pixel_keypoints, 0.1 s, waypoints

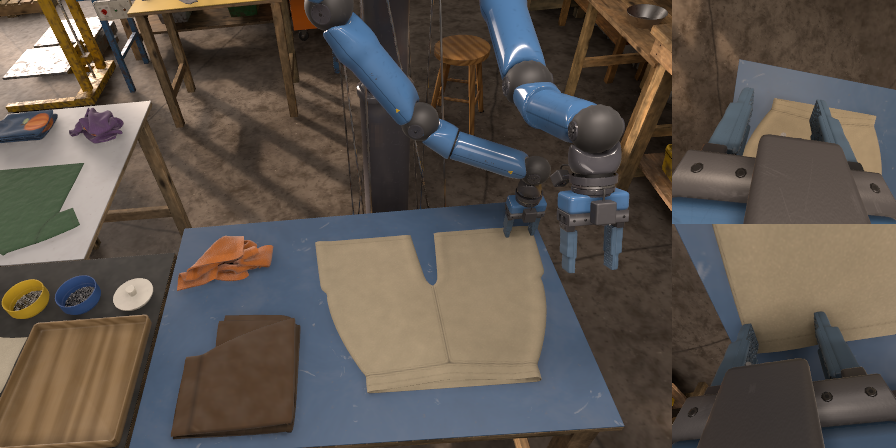R 528 19 1433, 8 70 71, -100 8 3, 60. L 429 65 841, 9 96 26, -100 9 3, 60. Base. Camera 1911, -8 -70 -71

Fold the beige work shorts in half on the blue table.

R688464502693508501668511501 L754453500727559500774553500 B500500501
